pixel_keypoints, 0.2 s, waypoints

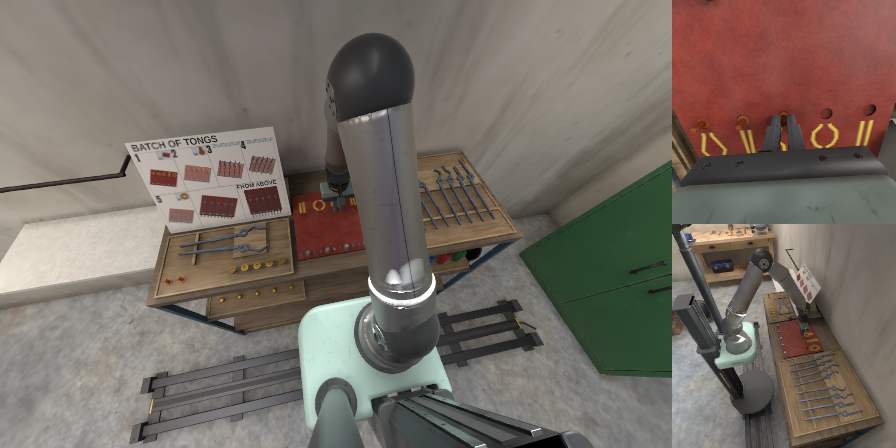R 7 -59 808, 0 53 85, -98 16 -10, 9. Base. Camera 685, 0 -53 -85

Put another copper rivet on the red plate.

R501441500508472501494476499
